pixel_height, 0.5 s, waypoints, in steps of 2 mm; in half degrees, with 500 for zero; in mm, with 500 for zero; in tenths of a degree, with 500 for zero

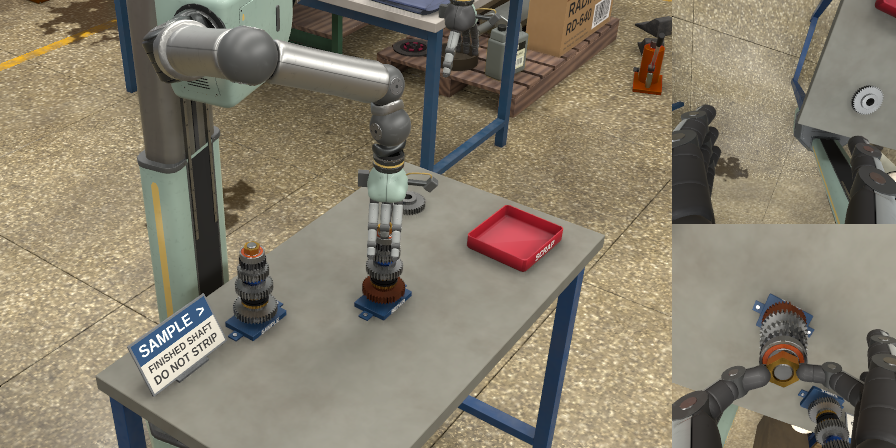R 100 1044 1533, 0 100 1, -10 1 -99, 22, tips 0 -21 129, 23 85 142, 0 19 130, -23 85 142. L 300 943 2131, 0 100 0, -43 0 -91, 126, tips 0 76 145, 23 -74 147, 0 -74 147, -23 -74 147. Base. Camera 2048, 0 56 83, 100 0 0

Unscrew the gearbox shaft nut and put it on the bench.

R385228502500445500486t500515492i500500500m500477486r500500500 L456058553 B501500500
